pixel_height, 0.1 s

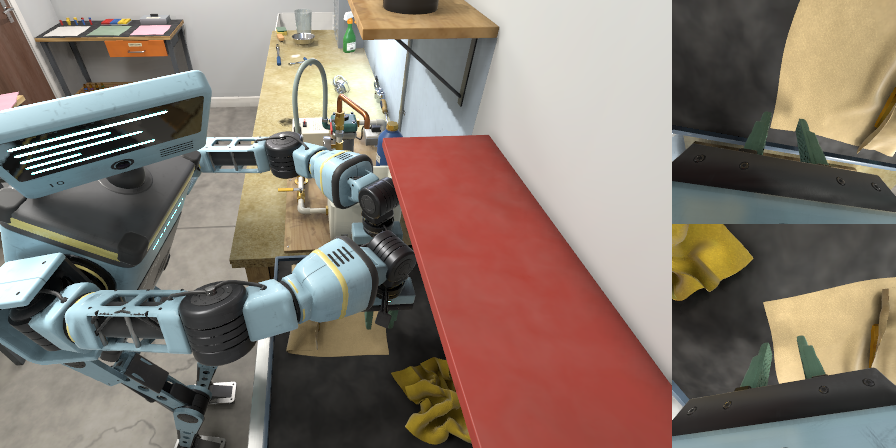R 97 713 476, -2 100 0, -100 -2 -7, 36. L 96 709 640, 0 100 0, -100 0 -6, 36. Base. Camera 746, 0 67 74, 100 0 0

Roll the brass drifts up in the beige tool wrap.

R379323030 L373265033 B500500500
